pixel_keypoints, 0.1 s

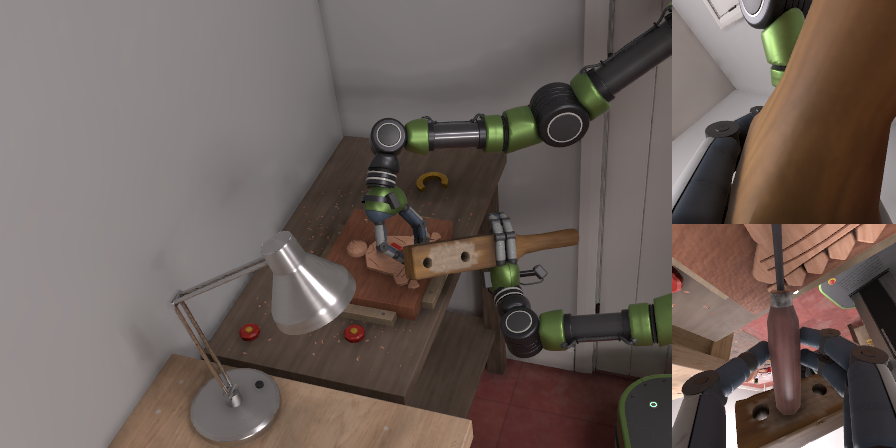R 150 58 1720, 46 88 16, 79 -48 38, 22, tips 0 -19 145, 12 20 145, -12 19 146. L 318 -9 1685, -11 -99 10, -10 11 99, 0, tips 0 1 142, 12 -2 144, -12 -8 142. Base. Camera 1275, -16 -76 -63

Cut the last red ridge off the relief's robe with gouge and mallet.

R547465498569547499578537496t500526487i500480493m500481493 L676579484664491485669488485t500482488i500515493m500507497 B500500500
